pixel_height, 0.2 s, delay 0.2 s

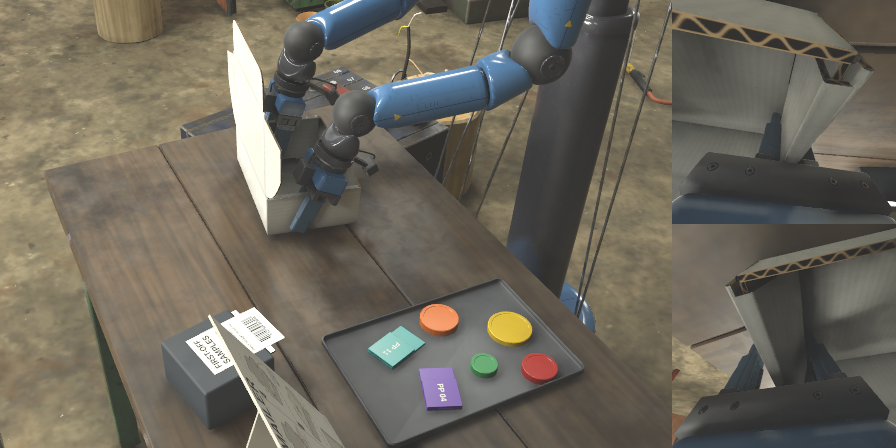R -103 877 1370, -28 96 -9, 29 0 -96, 58. L -42 880 1132, -41 90 -13, 30 0 -96, 13. Base. Camera 904, 2 62 79, 100 -3 0

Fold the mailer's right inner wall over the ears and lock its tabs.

R271147019501500496499 L297220024500501501491 B500500500
